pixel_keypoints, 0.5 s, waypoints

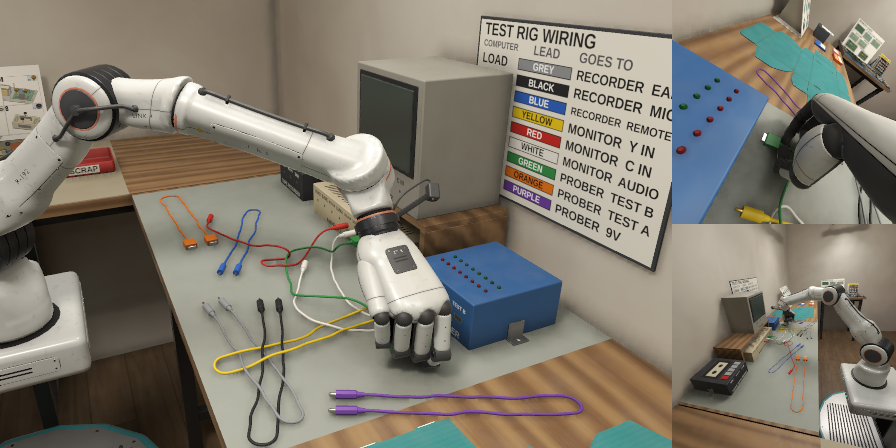R 121 197 848, 6 90 44, 36 39 -85, 0, tips 24 55 154, 26 76 156, 9 64 90, -14 60 80, -31 59 72. Base. Camera 519, 0 -92 -40

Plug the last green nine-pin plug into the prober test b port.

R576575489577674489584685489t501508497i502492496m500501499r500500500l501500500 B500500500
